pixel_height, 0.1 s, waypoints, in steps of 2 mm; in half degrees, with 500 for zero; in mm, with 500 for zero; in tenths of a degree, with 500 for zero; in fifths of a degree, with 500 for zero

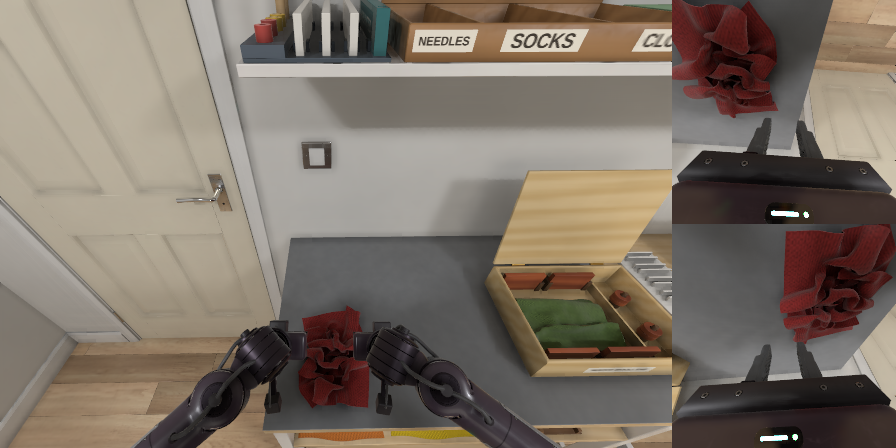R 90 622 295, 1 85 52, -100 0 1, 36. L -112 621 296, 0 85 52, -100 0 1, 35. Base. Head 0 42. Camera 1548, 0 67 74, 100 0 0

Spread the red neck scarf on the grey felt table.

R368357457497499500500 L287356457497499500503 B500500500 E503502
